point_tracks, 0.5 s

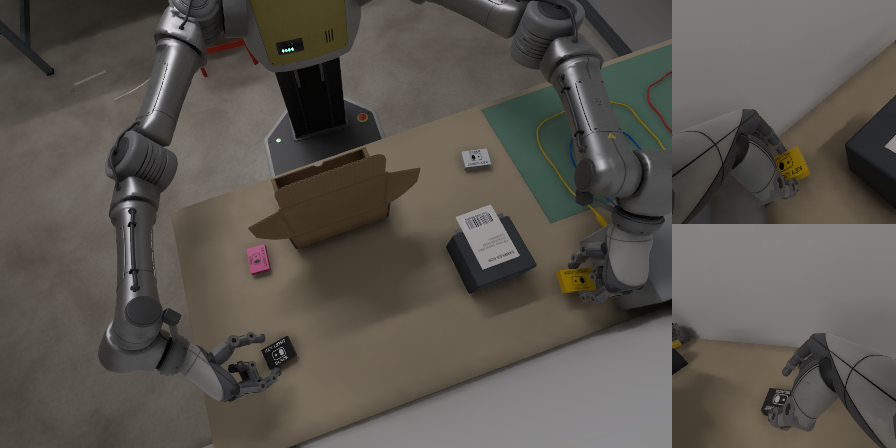R -130 248 681, 71 -12 70, 46 82 -33, 33, tips 13 16 134, 17 85 135, 7 47 80, -11 43 71. L 460 106 688, -5 37 93, -10 -93 36, 23, tips 14 -23 134, 16 -76 135, 7 -47 78, -11 -44 69. Base. Camera 765, -9 -35 -93
0: (204.0, 382.3, 0.597)
1: (259.8, 342.1, 0.690)
2: (271.1, 368.9, 0.672)
3: (0.013, 0.016, 0.134)
4: (0.017, 0.085, 0.135)
5: (0.007, 0.047, 0.080)
6: (-0.011, 0.043, 0.071)
10: (628.6, 261.9, 0.576)
11: (574.0, 267.8, 0.695)
12: (581.7, 290.1, 0.680)
13: (0.014, -0.023, 0.134)
14: (0.016, -0.076, 0.135)
15: (0.007, -0.047, 0.078)
16: (-0.011, -0.044, 0.069)
base: (0.000, 0.000, 0.000)

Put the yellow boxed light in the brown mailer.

0: (204.1, 382.4, 0.597)
1: (259.9, 342.2, 0.690)
2: (271.2, 368.9, 0.672)
10: (634.3, 260.8, 0.568)
11: (579.5, 270.7, 0.685)
12: (584.6, 285.4, 0.675)
13: (0.015, -0.035, 0.132)
14: (0.017, -0.064, 0.132)
15: (0.007, -0.047, 0.072)
16: (-0.011, -0.044, 0.064)
